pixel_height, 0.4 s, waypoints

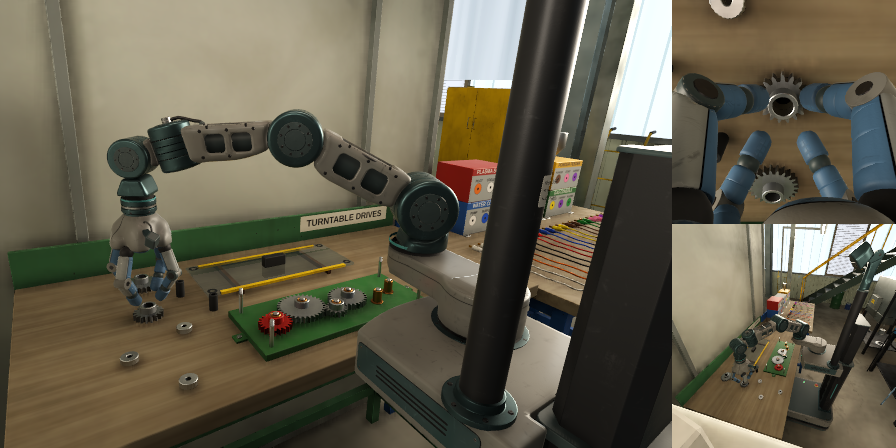R -350 384 732, 0 100 0, -98 0 17, 41, tips 0 -30 157, 31 0 157, 0 31 157, -30 0 157. Base. Camera 443, 2 30 96, 100 -6 0

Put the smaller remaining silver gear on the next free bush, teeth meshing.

R147303028500500500489t500503500i496500500m500496500r504500500 B500500500
